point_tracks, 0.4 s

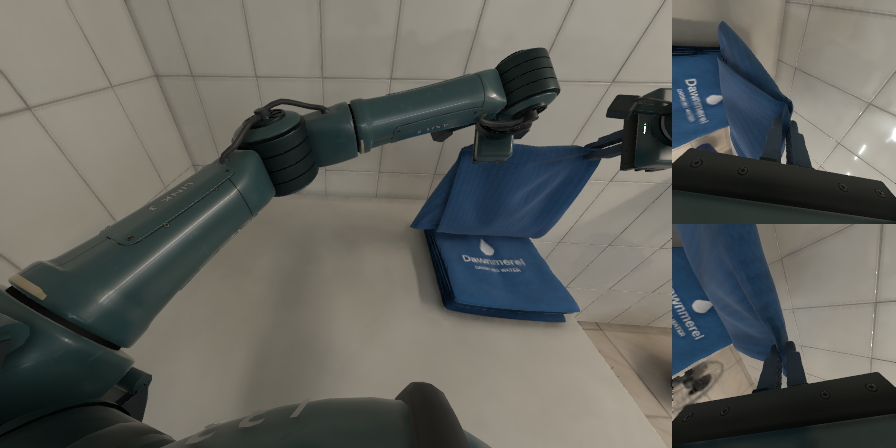R 497 -140 463, 11 0 99, 8 -100 0, 8. L 290 -156 483, 33 4 94, 9 -100 0, 8. Base. Head 18 40. Camera 1341, 0 -77 -64
0: (674.4, 124.6, 0.343)
1: (592.8, 157.5, 0.463)
2: (594.0, 143.0, 0.463)
10: (497.0, 119.2, 0.370)
11: (479.7, 138.7, 0.483)
12: (478.5, 152.5, 0.483)
base: (0.000, 0.000, 0.000)
head: (0.313, 0.699)

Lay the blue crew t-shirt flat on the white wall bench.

0: (679.9, 94.7, 0.322)
1: (594.5, 136.9, 0.441)
2: (596.1, 122.0, 0.441)
10: (488.7, 90.5, 0.355)
11: (475.1, 117.5, 0.467)
12: (473.6, 132.0, 0.467)
head: (0.311, 0.700)
